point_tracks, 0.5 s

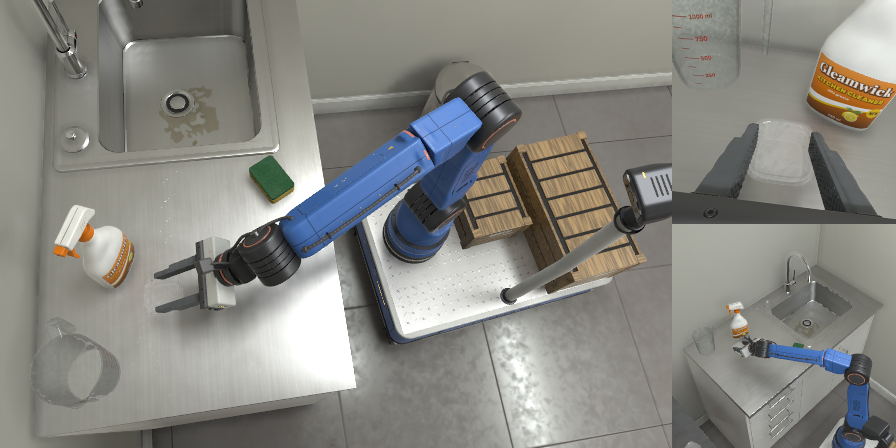R -346 136 1067, -84 30 45, -16 -93 33, 57. Camera 2037, 9 -34 -93
0: (206.0, 275.6, 1.012)
1: (163.1, 309.8, 1.054)
2: (161.2, 272.3, 1.079)

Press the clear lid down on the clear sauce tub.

0: (203.1, 274.8, 1.002)
1: (162.2, 317.6, 1.043)
2: (159.6, 263.7, 1.078)
